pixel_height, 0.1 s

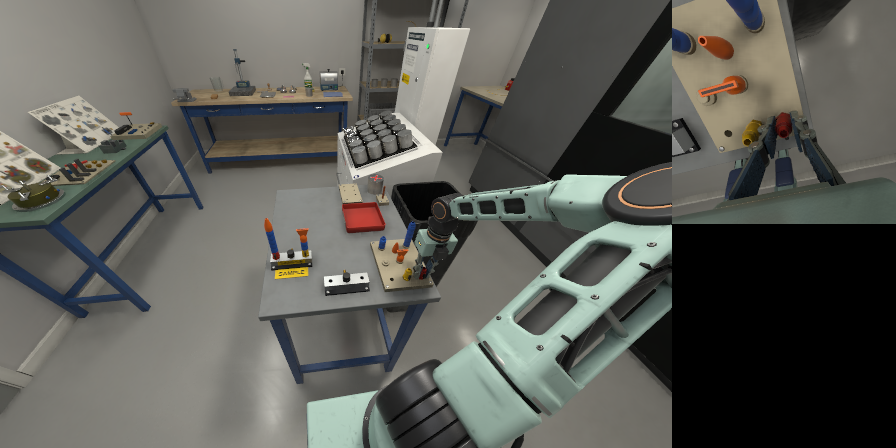R 296 639 466, 0 100 0, 99 0 11, 24. Base. Camera 662, 0 67 75, 100 0 0

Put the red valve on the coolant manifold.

R422269038500500500476 B500500500
